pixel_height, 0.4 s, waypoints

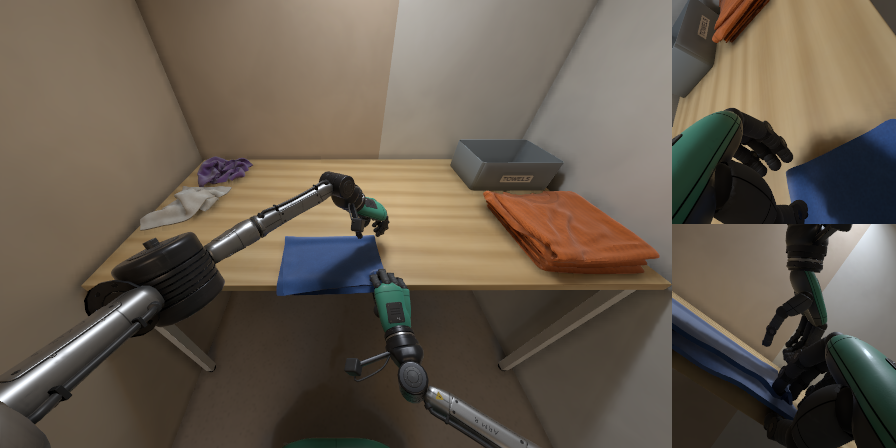R 101 504 327, -6 61 79, -6 -79 61, 20, tips 15 31 124, 21 65 125, 3 66 126, -13 59 122, -28 62 109. L 97 455 473, -5 98 17, -96 0 -26, 38, tips 15 -20 124, 21 -73 125, 4 -73 125, -13 -74 122, -28 -75 109. Base. Head 0 34. Camera 507, 0 66 75, 100 0 0

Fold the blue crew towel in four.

R375287002499500500480t501515496i499491497m501493498r500500500l500500500 L368233052500499499501t500500500i500499500l500500500 B500500500 E500500
